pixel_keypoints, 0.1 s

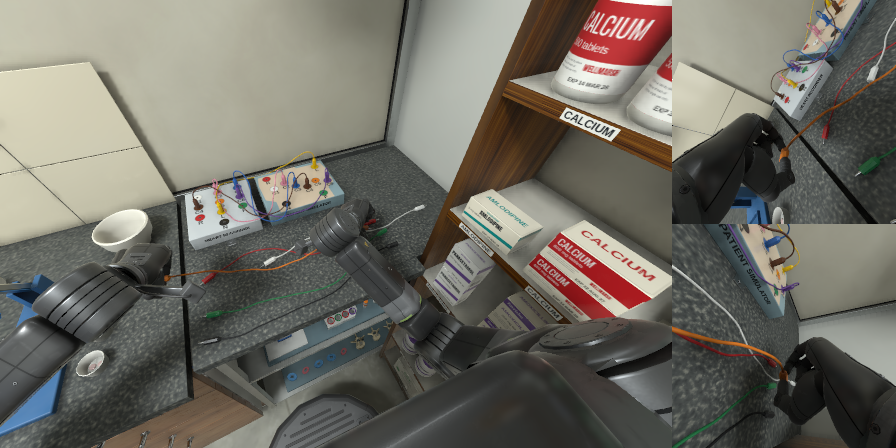R 77 12 682, 55 39 74, -13 -83 54, 1, tips 18 36 106, 19 59 108, 6 45 62, -10 43 56, -22 42 51. L -347 114 515, -30 55 77, 13 83 -54, 2, tips 18 -34 106, 19 -58 108, 6 -45 63, -10 -42 56, -22 -41 51. Base. Camera 571, 0 -67 -74

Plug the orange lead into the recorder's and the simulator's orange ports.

R497453469515489492515483485t501507496i501492496m500499501r500499500l501499500 L291508479322554508323542499t499496497i500505498m500501500r499499500l500500500 B500500500
